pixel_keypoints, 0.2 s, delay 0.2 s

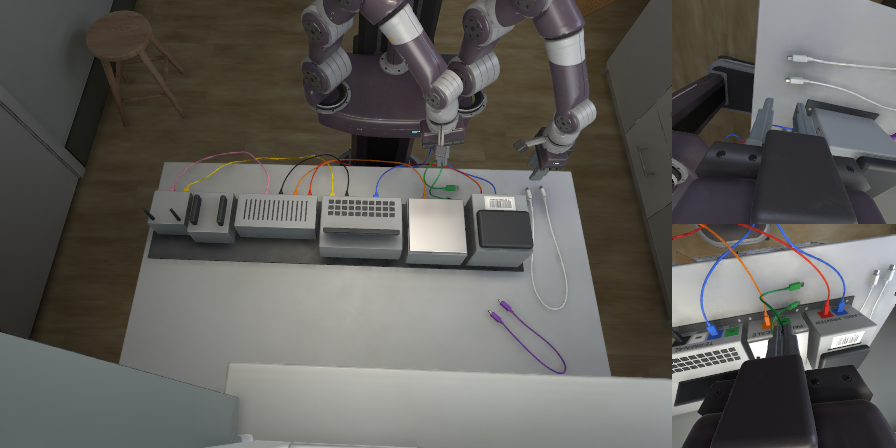R 262 -161 1131, 18 52 83, 98 -11 -14, 3. L 517 -141 1183, 2 41 91, -1 91 -41, 30. Base. Camera 1139, -2 -41 -91

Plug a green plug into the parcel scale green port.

R600353504597404504603403505 L716378500 B500500500
